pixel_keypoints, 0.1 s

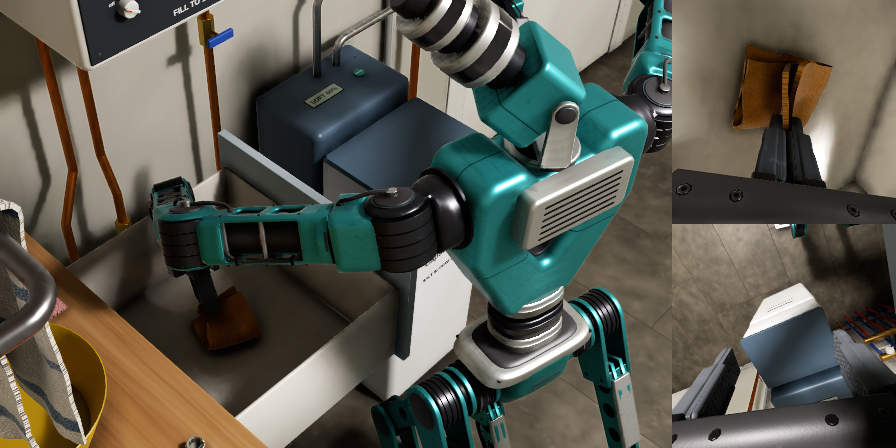R 258 -277 1723, -1 71 71, -84 38 -38, 94. L -223 143 1752, 25 90 35, 49 19 -85, 6. Camera 2041, 0 -71 -71

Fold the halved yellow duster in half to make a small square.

R655172500 L352531504376624502370618505
